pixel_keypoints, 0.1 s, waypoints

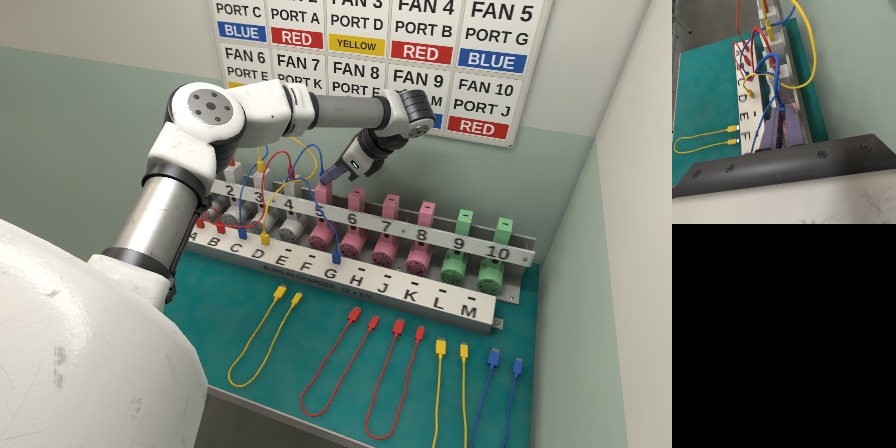R -14 -97 905, -64 39 66, 37 -60 71, 7. Base. Camera 691, -1 -76 -65

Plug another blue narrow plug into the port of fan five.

R531388508489437511493429505 B500500500
